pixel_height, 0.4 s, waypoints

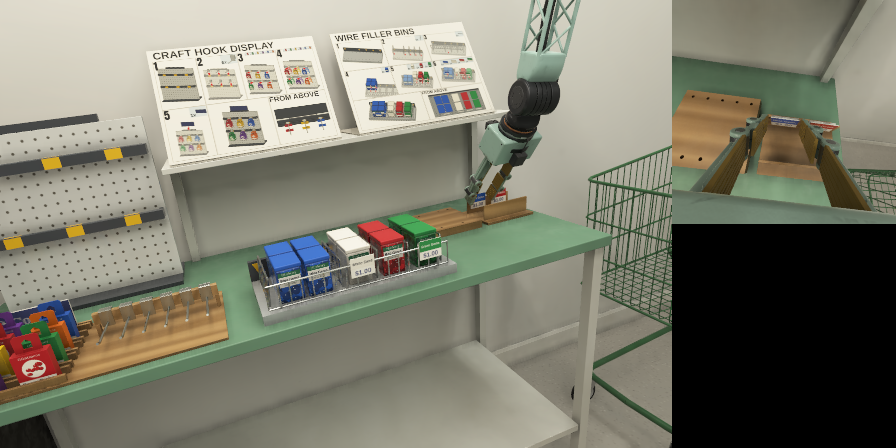R 399 355 1189, -18 82 54, 95 0 31, 63. Base. Camera 425, -4 32 95, 99 12 0

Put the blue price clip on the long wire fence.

R481193070500500500481 B500500500
